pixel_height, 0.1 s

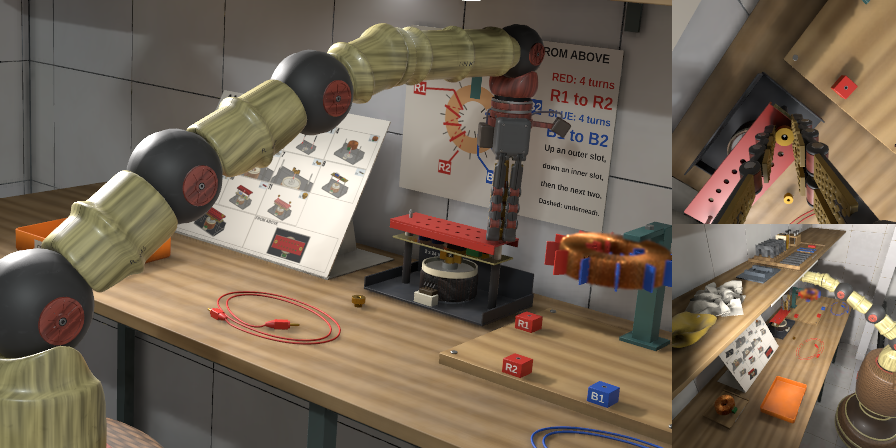R 287 438 1724, 0 100 0, 0 0 -100, 19. Base. Camera 585, 1 25 97, 100 -6 0

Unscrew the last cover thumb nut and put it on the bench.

R498225147500464501510 B500500500
